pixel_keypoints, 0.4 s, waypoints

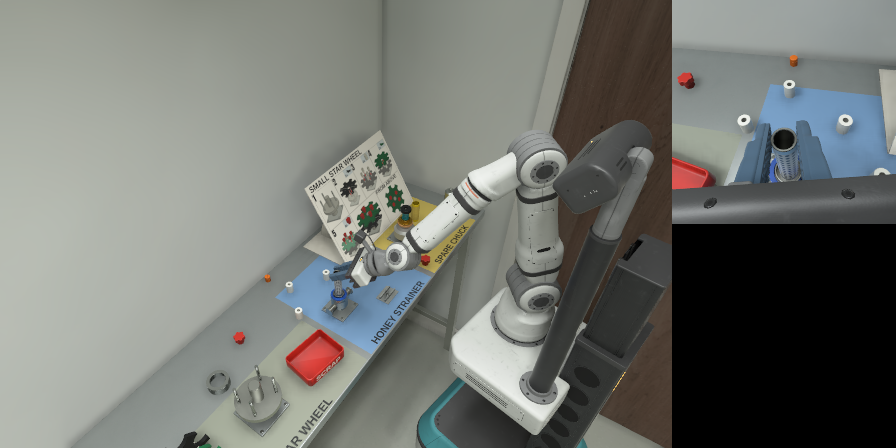R 2 136 1251, -73 25 63, 38 -62 69, 21. Base. Camera 1912, -6 -76 -65

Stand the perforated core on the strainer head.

R533560502496583498503563506 B500500500
